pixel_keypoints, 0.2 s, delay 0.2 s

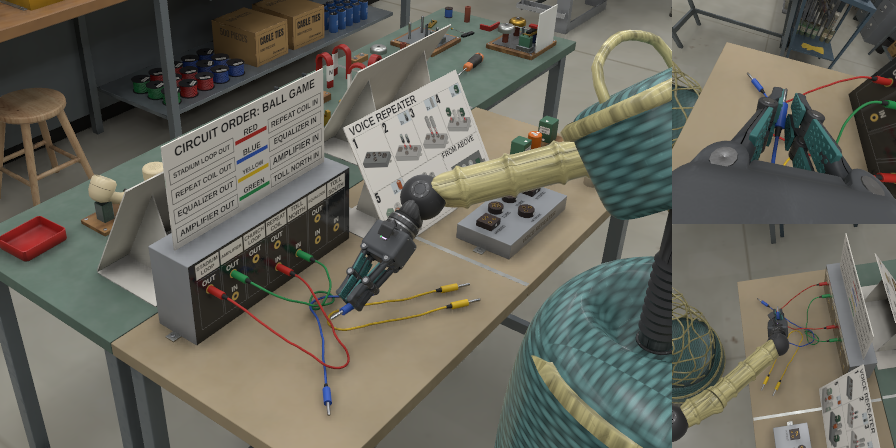R 32 132 1636, -58 79 -17, -71 -39 59, 14. Camera 1139, 0 -84 -55

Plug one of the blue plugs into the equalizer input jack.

R561517510518584524513576521
